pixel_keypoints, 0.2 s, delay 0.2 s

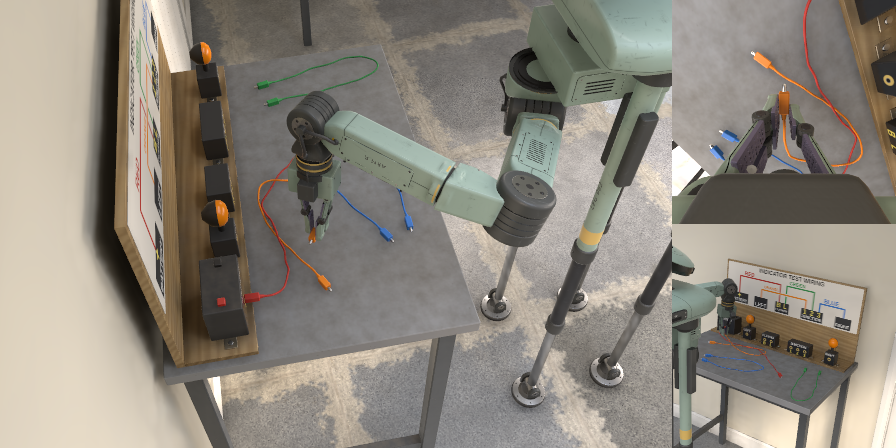R -38 2 1328, 0 72 69, -95 -22 23, 12. Base. Camera 1963, -3 -63 -78

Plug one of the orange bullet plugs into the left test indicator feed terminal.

R440432514439504515435494518 B500500500
